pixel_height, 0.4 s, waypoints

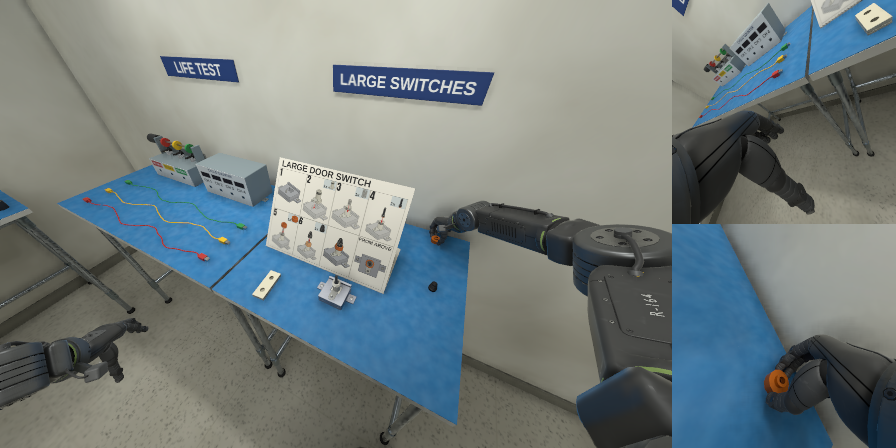R 347 552 560, 0 100 0, -8 0 100, 27, tips 13 18 105, 20 58 105, 5 57 106, -8 34 55, -17 33 50. L -454 530 190, 0 100 0, 17 0 -99, 81, tips 13 10 103, 18 -89 104, 3 -90 105, -11 -90 102, -24 -88 86. Base. Head -10 40. Camera 565, 0 65 76, 100 1 0

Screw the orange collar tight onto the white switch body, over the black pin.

R437236023500498499483t501514497i499493498m500493498r500500498l500500498 L130350036 B500500500 E500500
